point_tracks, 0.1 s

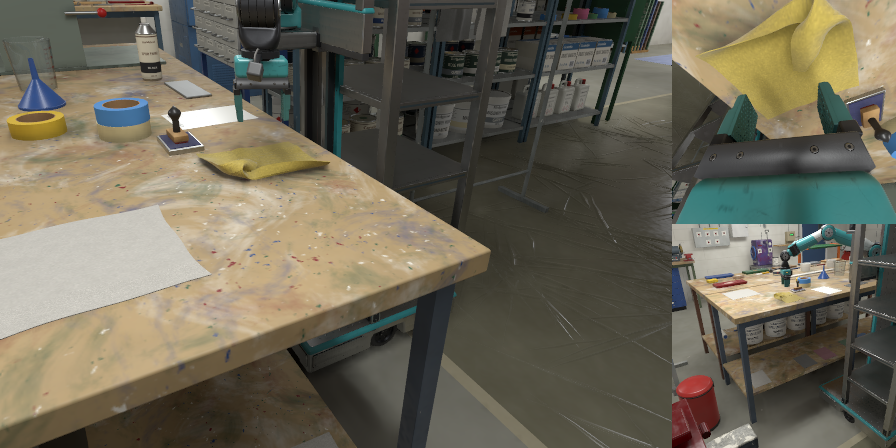R -142 -215 922, -4 89 46, -97 7 -22, 76. Camera 1245, 3 -88 -48
0: (259.3, 46.3, 0.867)
1: (286.1, 111.4, 0.932)
2: (236.4, 112.5, 0.911)

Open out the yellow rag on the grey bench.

0: (274.3, 40.1, 0.872)
1: (301.5, 105.3, 0.936)
2: (250.1, 105.4, 0.923)
